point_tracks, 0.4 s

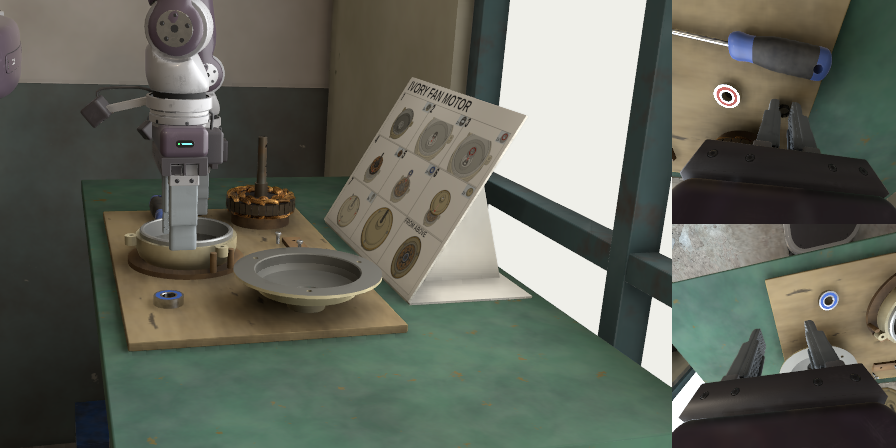R -176 7 994, -5 96 27, -29 -27 92, 54. L -234 -31 1502, -6 96 27, -30 -28 91, 15. Base. Camera 1238, 6 -96 -27
0: (178.3, 123.0, 0.962)
1: (182.2, 239.1, 0.961)
2: (173.8, 220.6, 1.028)
10: (198.2, 134.3, 1.470)
11: (194.9, 201.9, 1.518)
12: (198.1, 207.2, 1.486)
base: (0.000, 0.000, 0.000)

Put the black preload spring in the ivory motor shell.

10: (198.7, 125.6, 1.460)
11: (195.5, 194.2, 1.507)
12: (198.4, 198.8, 1.478)
